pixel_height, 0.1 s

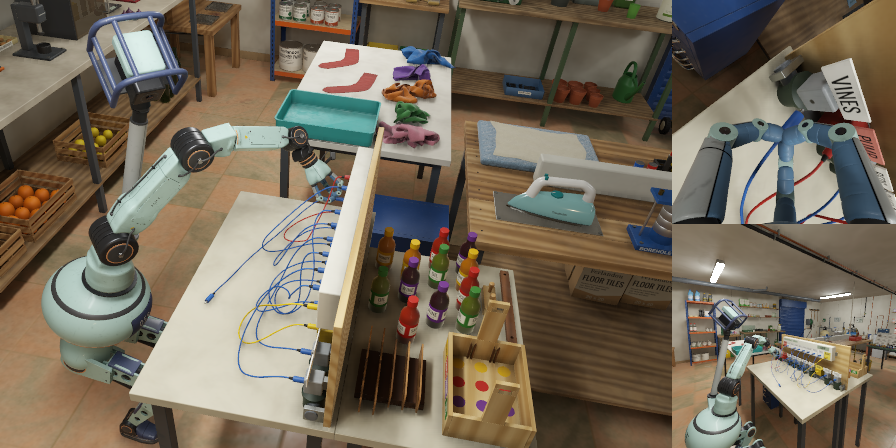R 81 1086 1593, 60 79 -15, 18 -31 -93, 0, tips 0 -9 134, 5 3 130, -7 7 134. Base. Camera 1165, 5 60 80, 100 -8 0

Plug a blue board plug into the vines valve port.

R338197080499504499499t500513490i488493490m517488485
